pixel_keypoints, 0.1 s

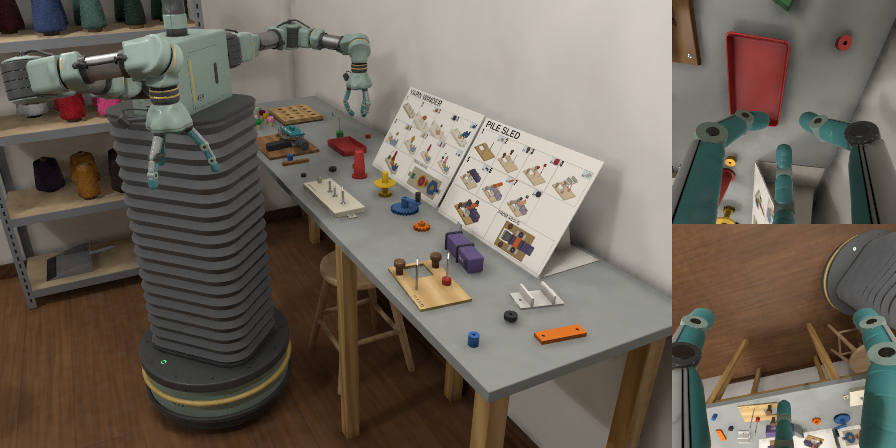R -347 -119 1273, 3 90 44, 37 -42 83, 142, tips 0 -82 147, 71 41 147, -71 41 147. L 89 -424 2203, 2 90 43, 47 -39 79, 36, tips 0 26 146, 23 -13 147, -23 -13 147. Base. Camera 732, -3 -90 -44

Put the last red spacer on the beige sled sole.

R332337500 L527279532530323532525328532i500500500m500500500 B500500500
